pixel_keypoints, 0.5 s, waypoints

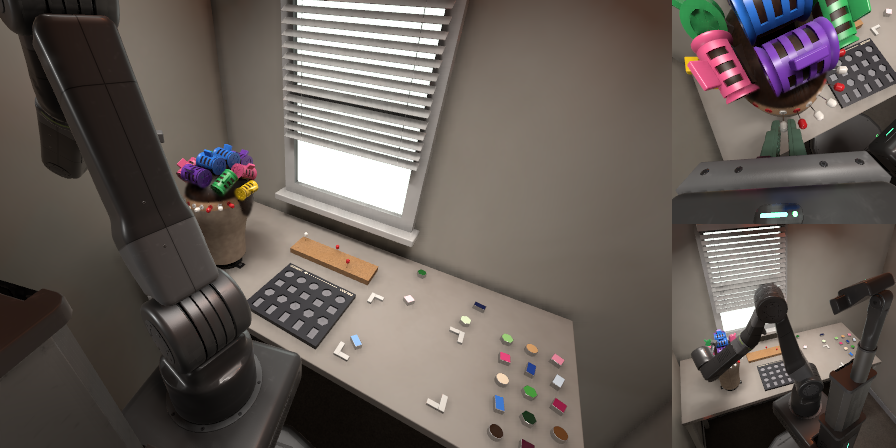R -406 -59 804, 36 54 76, 62 47 -63, 10. Base. Camera 672, 6 -83 -56

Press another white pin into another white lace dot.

R298416499335458504341470492 B500500500
